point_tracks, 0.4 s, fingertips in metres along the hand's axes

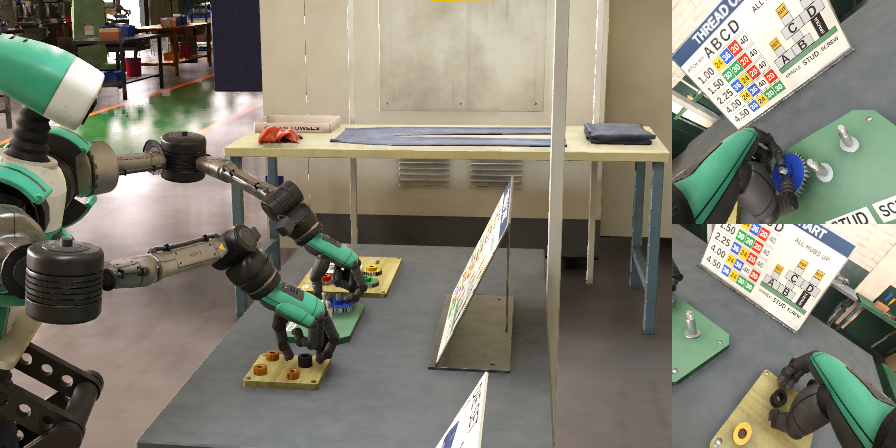R -51 207 1655, 3 91 40, 100 -1 -4, 35, tips 15 22 124, 24 72 125, 6 72 125, -10 40 66, -21 39 60. L 7 150 1930, 2 97 22, -100 0 9, 10, tips 18 -29 107, 18 -62 109, 6 -45 62, -10 -42 56, -22 -42 51. Camera 619, -2 -97 -23
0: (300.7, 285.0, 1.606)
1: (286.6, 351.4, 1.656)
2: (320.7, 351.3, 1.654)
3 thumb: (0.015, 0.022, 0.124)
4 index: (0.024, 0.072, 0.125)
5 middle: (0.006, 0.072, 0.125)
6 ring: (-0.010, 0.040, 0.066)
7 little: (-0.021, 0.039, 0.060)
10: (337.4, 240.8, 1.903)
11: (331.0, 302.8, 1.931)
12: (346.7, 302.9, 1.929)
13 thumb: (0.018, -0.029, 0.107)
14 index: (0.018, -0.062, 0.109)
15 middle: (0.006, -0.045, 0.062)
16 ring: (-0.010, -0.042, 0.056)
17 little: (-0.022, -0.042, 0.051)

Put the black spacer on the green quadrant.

0: (301.0, 288.4, 1.608)
1: (286.8, 354.6, 1.657)
2: (321.2, 354.5, 1.655)
3 thumb: (0.015, 0.022, 0.125)
10: (337.5, 243.6, 1.905)
11: (333.7, 305.5, 1.932)
12: (344.3, 305.6, 1.930)
13 thumb: (0.018, -0.037, 0.102)
14 index: (0.021, -0.048, 0.101)
15 middle: (0.006, -0.044, 0.063)
17 little: (-0.021, -0.041, 0.052)
